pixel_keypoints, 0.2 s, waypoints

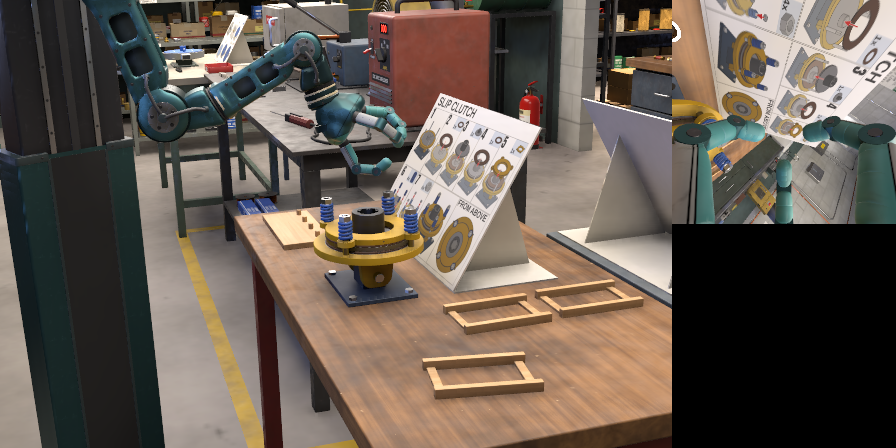R 112 -131 1503, 87 49 0, 46 -82 -33, 47, tips 0 -32 137, 27 16 137, -28 16 137. Base. Camera 529, -4 -96 -29

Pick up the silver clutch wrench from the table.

R505342510554415515574361525t500500500i500500500m500500500
